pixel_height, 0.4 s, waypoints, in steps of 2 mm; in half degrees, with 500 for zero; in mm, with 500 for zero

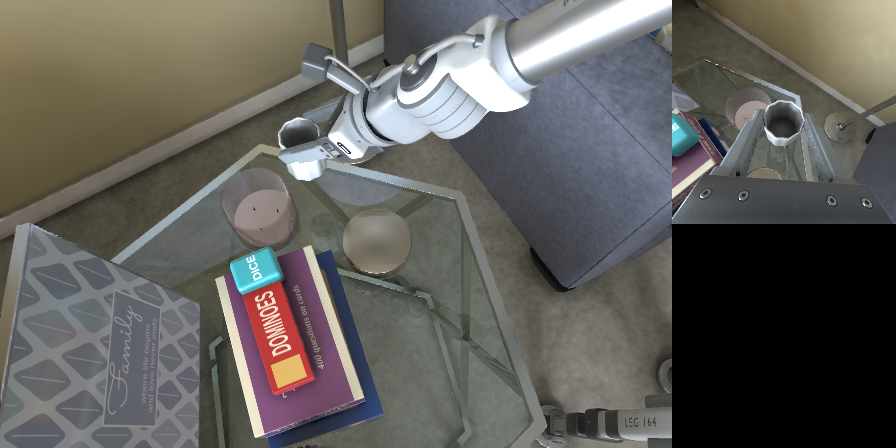R -90 520 352, -63 71 32, 46 0 89, 52. Camera 1292, -8 91 40, 100 9 0

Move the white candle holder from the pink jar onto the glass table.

R323153354500498500490
